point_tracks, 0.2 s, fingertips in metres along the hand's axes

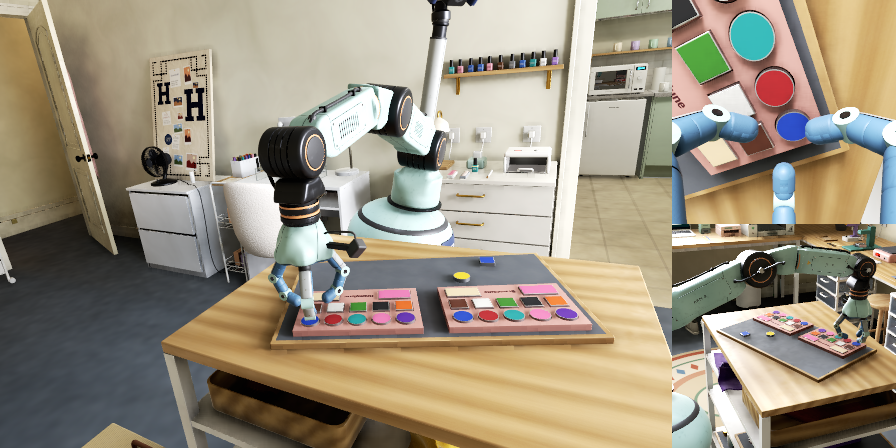R -40 135 662, 8 94 33, -84 24 -48, 39, tips 0 -29 132, 22 13 133, -24 14 133. Base. Camera 384, -9 -94 -33
0: (302.2, 237.6, 0.623)
1: (325.9, 300.8, 0.676)
2: (294.1, 313.2, 0.647)
3 thumb: (0.000, -0.029, 0.132)
4 index: (0.022, 0.013, 0.133)
5 middle: (-0.024, 0.014, 0.133)
base: (0.000, 0.000, 0.000)

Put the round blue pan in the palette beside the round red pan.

0: (309.2, 208.6, 0.635)
1: (334.0, 272.1, 0.690)
2: (298.8, 284.5, 0.658)
3 thumb: (0.000, -0.032, 0.132)
4 index: (0.027, 0.015, 0.132)
5 middle: (-0.027, 0.016, 0.133)
